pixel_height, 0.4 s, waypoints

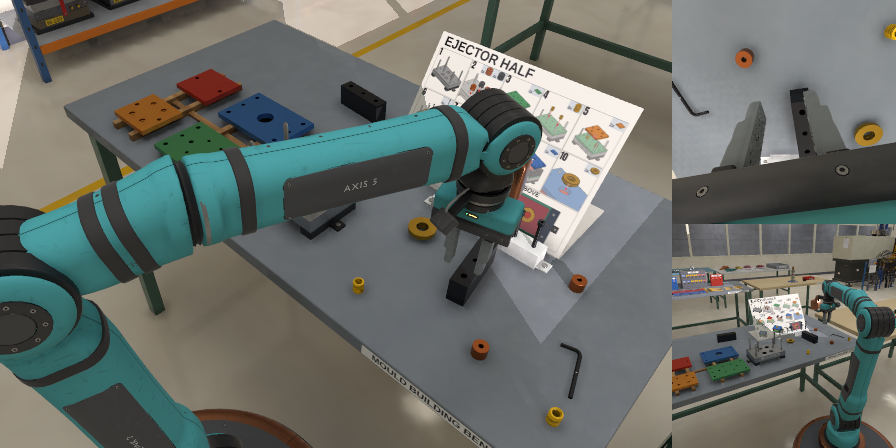R 194 618 575, 0 100 0, -86 0 51, 36. Base. Camera 793, 0 69 72, 100 -1 0

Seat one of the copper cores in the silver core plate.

R464258176500500500500 B509452491
